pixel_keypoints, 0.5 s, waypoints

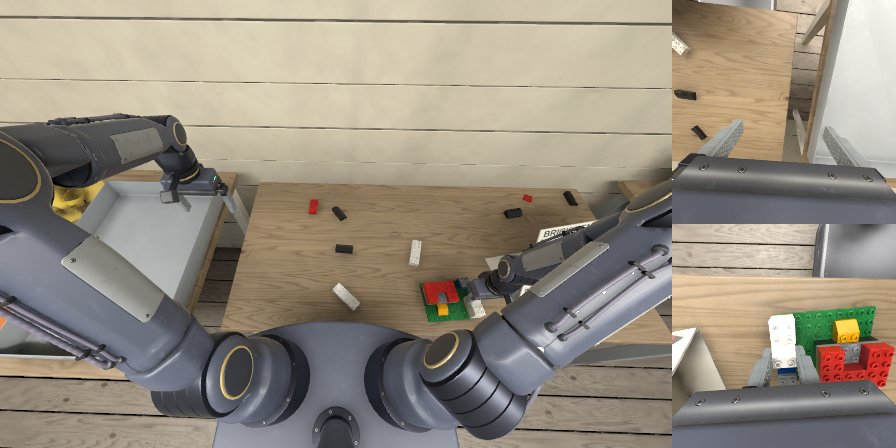R 434 232 780, 0 55 83, -100 6 -4, 30. L -333 -45 662, 0 55 83, -100 -2 1, 110. Base. Camera 835, 0 -55 -83

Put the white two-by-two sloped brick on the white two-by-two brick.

R657591507640611505634611507 L351424500 B500500500
